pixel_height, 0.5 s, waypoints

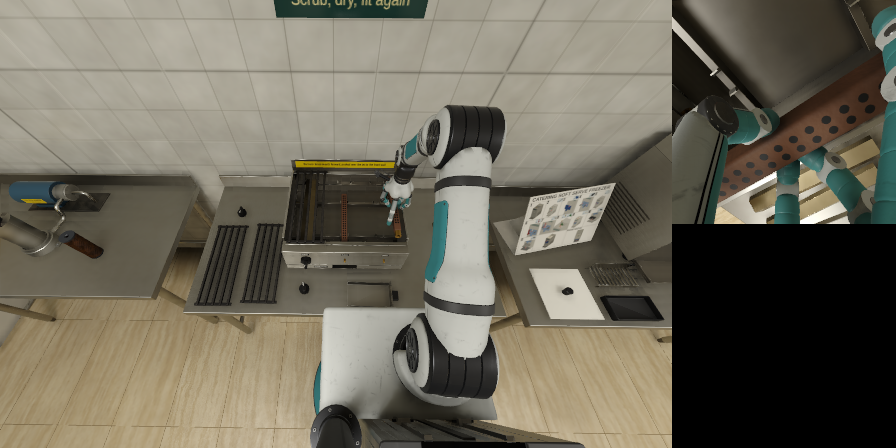R 237 820 624, 1 100 -1, 100 -1 -2, 20, tips 0 -19 146, 90 -29 145, 8 16 145, -7 16 145, -89 -29 145. Base. Camera 1044, 0 84 54, 100 0 0

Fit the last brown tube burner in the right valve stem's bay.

R379207154501502501496t500536470i501500500m494471481r507467478l500500500 B499500500
